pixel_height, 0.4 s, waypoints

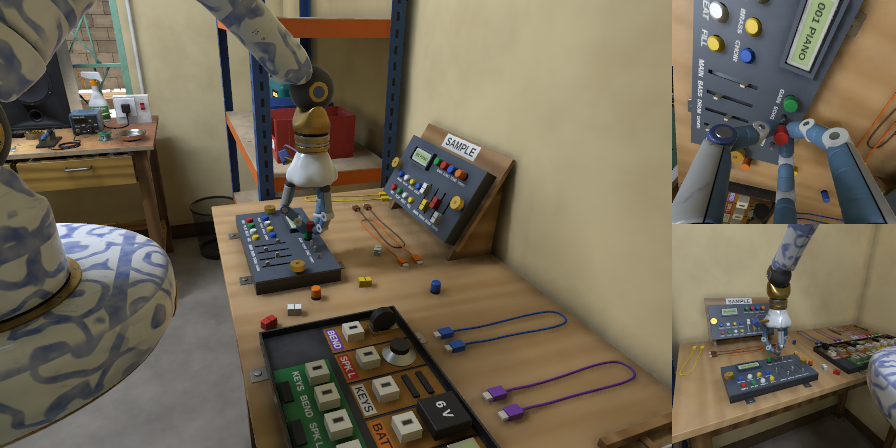R -40 359 734, -1 100 0, 99 1 15, 8, tips 0 -16 144, 8 6 144, -7 7 144. Base. Camera 426, 1 43 90, 100 -1 0

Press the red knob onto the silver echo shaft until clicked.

R312235047499500500510t500524485i473484477m526483477 B500500500
